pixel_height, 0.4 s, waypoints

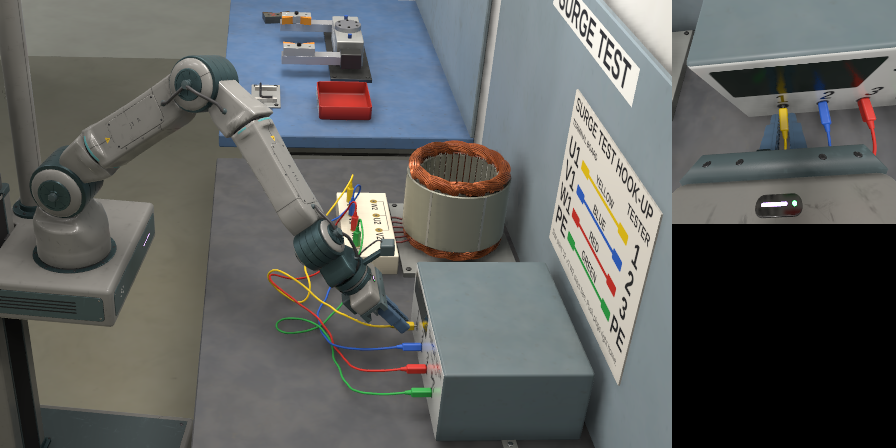R 165 1061 1423, 69 73 3, 6 -1 -100, 12. Base. Camera 1115, 2 52 86, 100 -5 0

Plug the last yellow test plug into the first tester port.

R407322053500500500488 B500500500
